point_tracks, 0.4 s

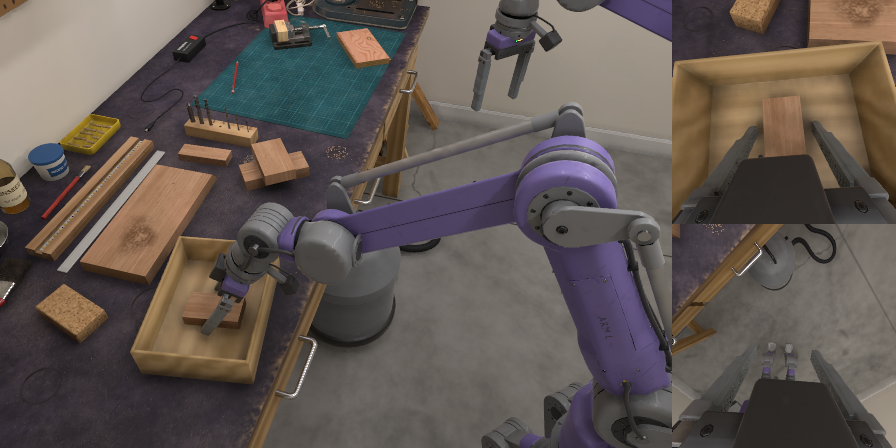R 310 -246 1019, 0 69 72, 88 -34 32, 80. L -216 148 932, -48 57 67, 10 -72 68, 80. Camera 803, 0 -69 -72
0: (509.2, 38.4, 0.932)
1: (473.9, 103.5, 1.003)
2: (514.2, 90.2, 1.035)
10: (237.7, 272.1, 0.852)
11: (220.6, 283.5, 0.966)
12: (205.8, 330.2, 0.898)

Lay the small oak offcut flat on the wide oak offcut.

0: (509.2, 38.4, 0.932)
1: (473.8, 103.5, 1.003)
2: (514.1, 90.2, 1.035)
10: (237.6, 272.1, 0.852)
11: (216.1, 297.8, 0.944)
12: (210.8, 314.5, 0.920)
